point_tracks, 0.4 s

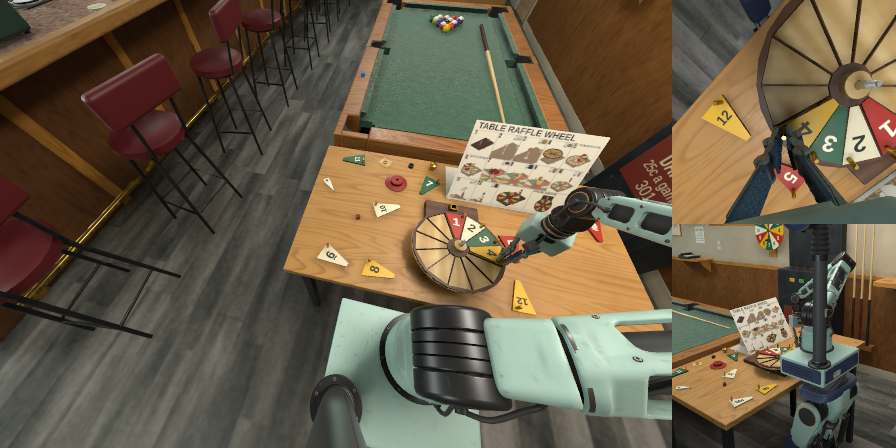R 536 106 707, -2 53 85, -74 -58 34, 9. Base. Camera 750, 0 -52 -86
0: (534.2, 238.9, 0.605)
1: (509.4, 259.6, 0.702)
2: (500.3, 253.8, 0.712)
base: (0.000, 0.000, 0.000)

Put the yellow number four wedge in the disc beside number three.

0: (532.8, 239.8, 0.610)
1: (506.9, 259.3, 0.708)
2: (500.6, 255.3, 0.715)
